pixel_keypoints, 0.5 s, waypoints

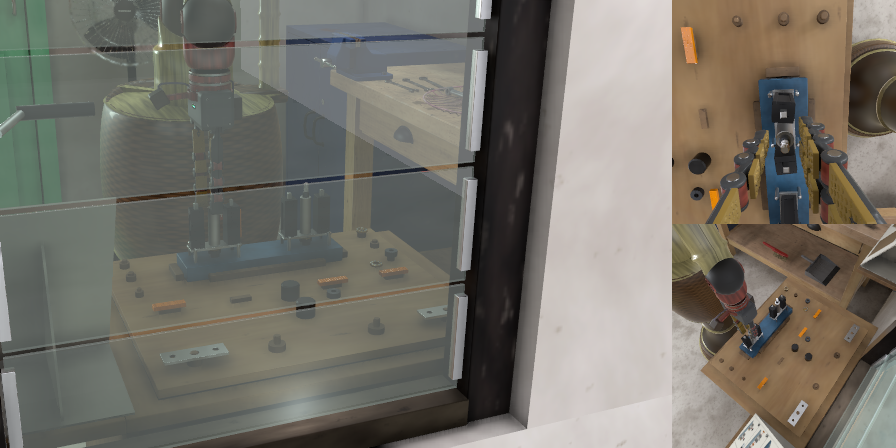R -197 -42 1434, -2 94 34, -39 -33 86, 31. Base. Camera 596, 2 -94 -34

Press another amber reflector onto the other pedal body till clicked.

R354330441360452444354439441 B500500500
